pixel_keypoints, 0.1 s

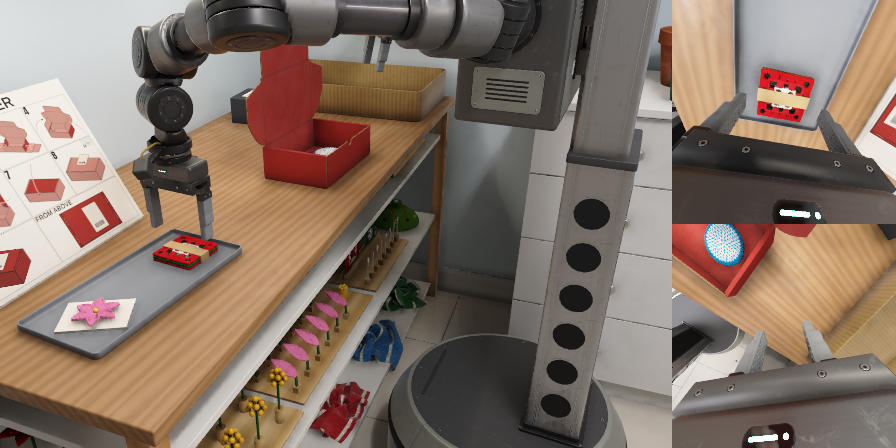R 93 -404 1554, -17 84 51, -49 -53 70, 50. L -262 3 1049, 2 90 43, -88 -19 43, 99. Base. Camera 1283, -1 -90 -44

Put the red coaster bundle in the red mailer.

R546186500 L339418512321506510375526512 B500500500
